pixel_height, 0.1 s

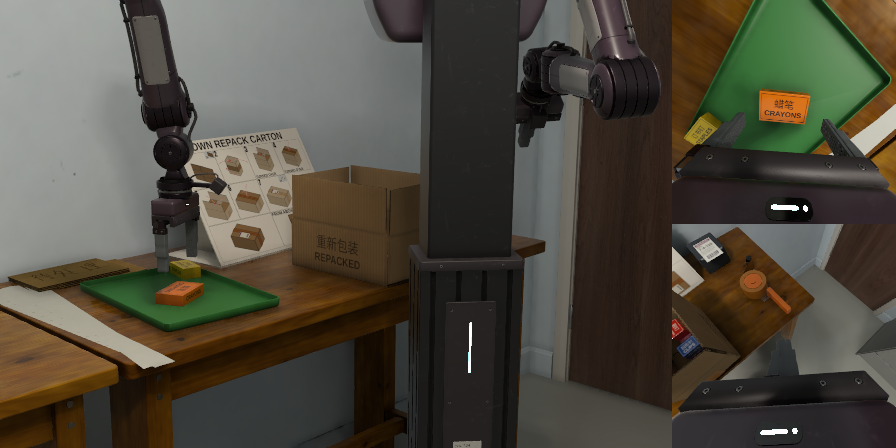R 399 236 1945, -4 79 62, 99 -6 13, 0. L -305 434 1712, 0 100 0, -29 0 -96, 110. Base. Camera 520, 0 21 98, 100 0 0

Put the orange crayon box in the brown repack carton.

R523139284 L177257086 B500500500
